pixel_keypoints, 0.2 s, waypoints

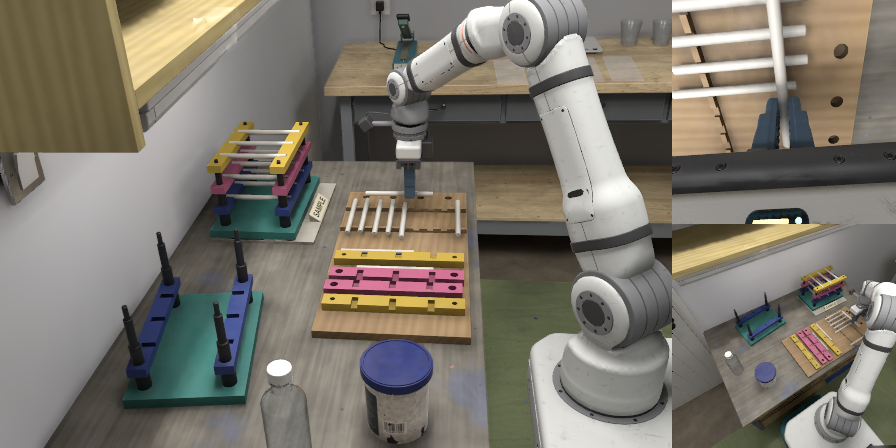R 152 -69 1423, 6 87 49, 14 -49 86, 8. Base. Camera 706, -6 -87 -49

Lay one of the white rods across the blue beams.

R575370458575457462576451458 B500500500
